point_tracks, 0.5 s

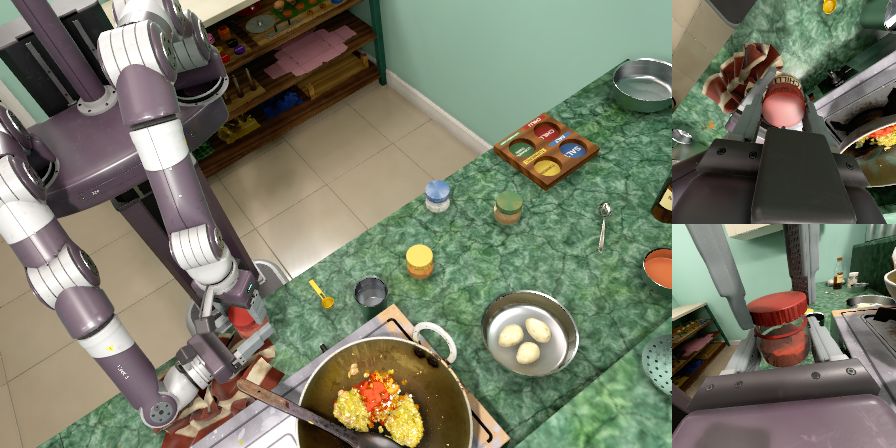R -154 180 980, 72 -62 32, 68 52 -52, 63. L -169 159 939, 16 57 80, 94 15 -30, 57. Base. Camera 1050, -16 -58 -80
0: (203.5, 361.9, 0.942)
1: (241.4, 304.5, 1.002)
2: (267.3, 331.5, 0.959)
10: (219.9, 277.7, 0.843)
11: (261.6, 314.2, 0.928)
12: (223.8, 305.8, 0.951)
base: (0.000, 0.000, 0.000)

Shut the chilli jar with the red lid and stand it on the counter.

0: (203.0, 361.5, 0.940)
1: (241.7, 304.8, 0.997)
2: (265.2, 328.9, 0.958)
10: (220.5, 278.5, 0.847)
11: (247.3, 326.7, 0.922)
12: (239.0, 296.1, 0.963)
